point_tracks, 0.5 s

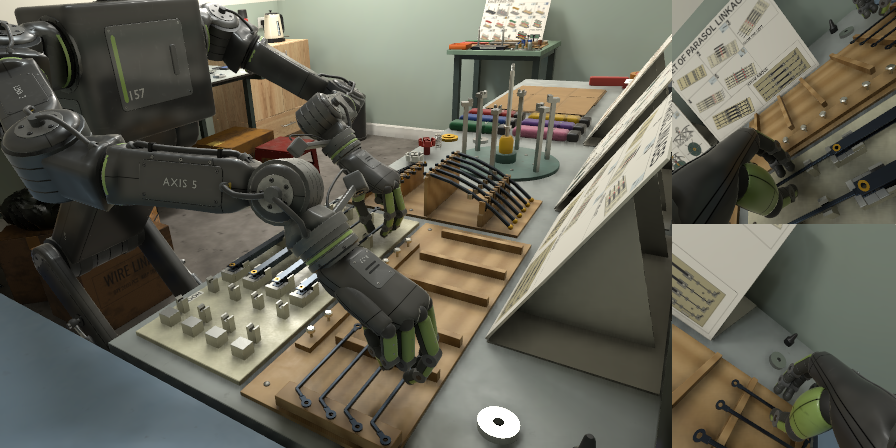R 69 150 550, 13 91 38, 82 12 -55, 17, tips 15 31 125, 24 63 126, 6 62 126, -10 40 66, -22 39 60. L 76 6 904, 13 91 39, -85 -10 52, 15, tips 15 -31 124, 24 -61 126, 6 -61 125, -10 -40 58, -22 -40 53. Base. Camera 420, -6 -90 -43
0: (389.2, 263.9, 0.504)
1: (384.3, 357.4, 0.560)
2: (414.5, 366.4, 0.540)
3: (0.015, 0.031, 0.125)
4: (0.024, 0.063, 0.126)
5: (0.006, 0.062, 0.126)
6: (-0.010, 0.040, 0.066)
7: (-0.022, 0.039, 0.060)
10: (370.8, 161.3, 0.857)
11: (369.1, 225.1, 0.913)
12: (386.5, 227.1, 0.895)
13: (0.015, -0.031, 0.124)
14: (0.024, -0.061, 0.126)
15: (0.006, -0.061, 0.125)
16: (-0.010, -0.040, 0.058)
17: (-0.022, -0.040, 0.053)
base: (0.000, 0.000, 0.000)

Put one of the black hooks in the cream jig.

0: (388.8, 280.4, 0.510)
1: (383.8, 371.1, 0.567)
2: (414.0, 380.6, 0.546)
6: (-0.010, 0.040, 0.065)
7: (-0.021, 0.039, 0.060)
10: (370.4, 148.9, 0.848)
11: (368.8, 214.2, 0.904)
12: (386.1, 216.0, 0.886)
13: (0.015, -0.032, 0.124)
14: (0.024, -0.062, 0.126)
15: (0.006, -0.062, 0.125)
16: (-0.010, -0.040, 0.063)
17: (-0.021, -0.039, 0.059)
